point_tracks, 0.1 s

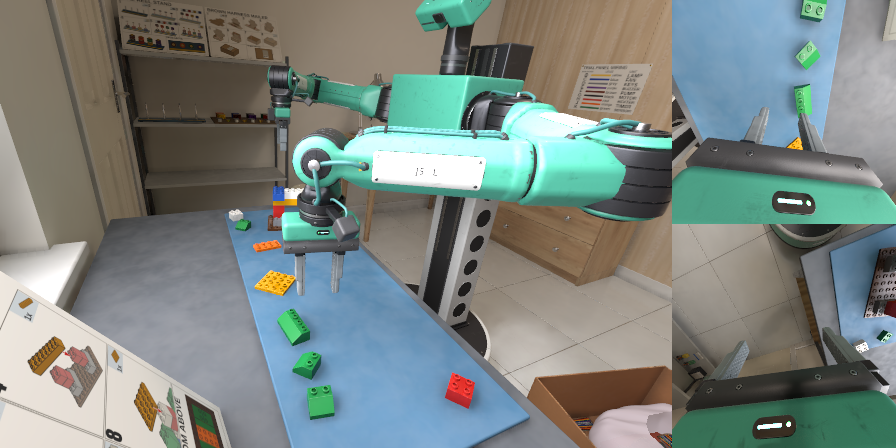R -188 -279 1120, -7 91 42, 24 42 -87, 110. L -29 99 524, -6 91 41, -98 3 -20, 44. Base. Camera 401, 6 -91 -40
0: (280.6, 106.0, 1.070)
1: (279.0, 139.0, 1.176)
2: (282.5, 146.6, 1.063)
10: (319.9, 216.0, 0.474)
11: (297.2, 285.3, 0.517)
12: (336.5, 282.6, 0.530)
base: (0.000, 0.000, 0.000)

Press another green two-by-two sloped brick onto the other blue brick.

0: (280.5, 105.8, 1.069)
1: (278.9, 138.8, 1.176)
2: (282.4, 146.4, 1.062)
10: (321.5, 239.5, 0.425)
11: (295.8, 314.2, 0.467)
12: (339.2, 310.4, 0.481)
